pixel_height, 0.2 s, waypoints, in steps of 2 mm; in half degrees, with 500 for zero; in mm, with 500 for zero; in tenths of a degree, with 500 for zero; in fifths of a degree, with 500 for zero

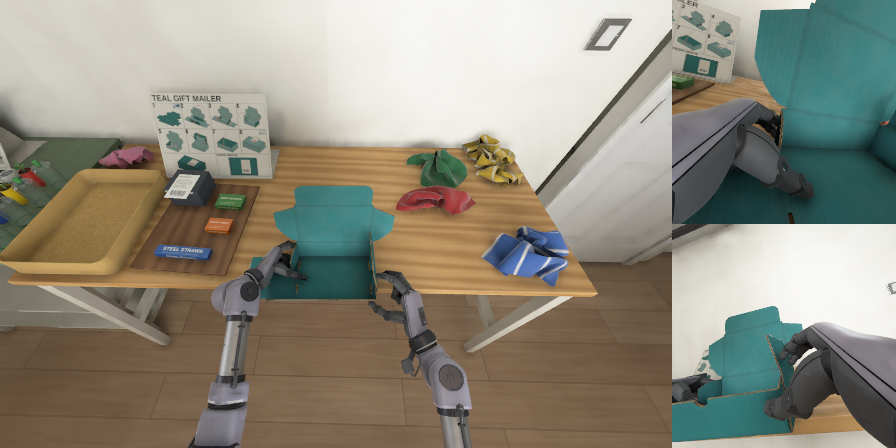R 107 634 280, -73 32 61, 30 -65 70, 62, tips 14 8 125, 24 84 125, 5 84 125, -11 40 66, -27 38 59. L -107 689 395, 78 59 22, 13 18 -97, 84, tips 22 3 126, 26 -103 125, 5 -91 126, -11 -40 65, -27 -38 59. Base. Head 0 52. Camera 1529, 0 79 62, 100 0 0

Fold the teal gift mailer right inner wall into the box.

R375284448498492490495t501504500i500497500m500498500r500500501l500500500 L300263416501500501475t494483502i499510503m500508499r500500497l500500497 B500500500 E502502
